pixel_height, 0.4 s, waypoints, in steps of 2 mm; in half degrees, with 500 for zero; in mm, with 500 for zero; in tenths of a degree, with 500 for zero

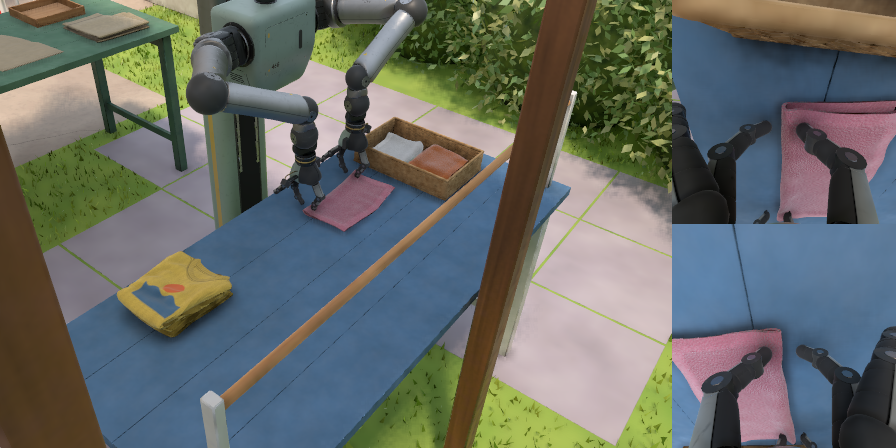R -50 1100 1531, 4 100 3, -80 1 60, 27, tips 0 -23 145, 23 103 129, 0 22 147, -23 102 129. L 84 1101 1713, -2 100 -4, 80 0 -60, 28, tips 0 23 145, 23 -102 129, 0 -22 147, -23 -103 129. Base. Camera 1908, 2 61 79, 100 -3 0

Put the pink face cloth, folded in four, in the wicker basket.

R306201404500500501514t500494500i500500500m500507500r500500500 L350169404500500500514t500507500i500500500m500493500r500500500 B500500500
